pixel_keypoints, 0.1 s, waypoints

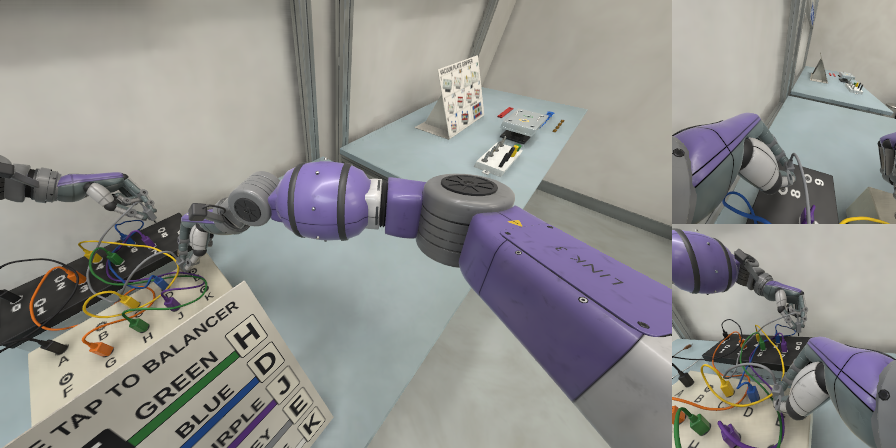R -294 72 451, -46 86 23, -70 -51 49, 2, tips 15 34 124, 16 57 126, 7 45 63, -10 43 56. L -432 -28 523, 62 66 43, -26 69 -68, 1, tips 15 -35 124, 16 -58 125, 7 -45 62, -10 -44 55. Base. Head 0 46. Camera 512, 0 -70 -72

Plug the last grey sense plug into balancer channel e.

R365482475346566480344559473t502512496i502486495m500500501r500500500 L253421497307483503313476494t502487496i502513495m500500500r500500500 B500500500
